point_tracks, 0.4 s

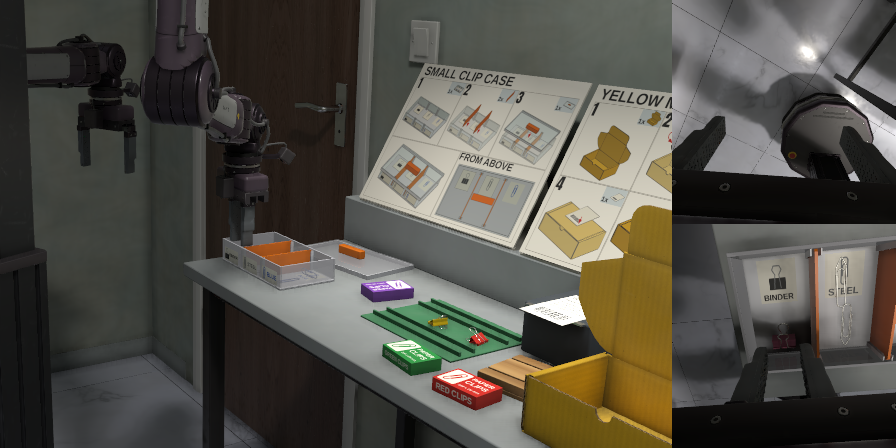R -171 23 1638, -4 97 24, 56 22 -80, 30. L -465 -123 1847, -4 97 24, 86 15 -48, 110. Base. Camera 1274, 4 -97 -24
0: (241.1, 170.2, 1.609)
1: (233.7, 232.4, 1.658)
2: (247.0, 238.9, 1.618)
10: (104.8, 103.5, 1.818)
11: (130.3, 166.5, 1.816)
12: (82.9, 158.8, 1.878)
base: (0.000, 0.000, 0.000)

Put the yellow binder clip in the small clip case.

0: (257.4, 150.3, 1.573)
1: (251.3, 214.4, 1.624)
2: (261.8, 221.2, 1.577)
10: (104.8, 103.4, 1.818)
11: (130.3, 166.5, 1.815)
12: (82.8, 158.8, 1.878)
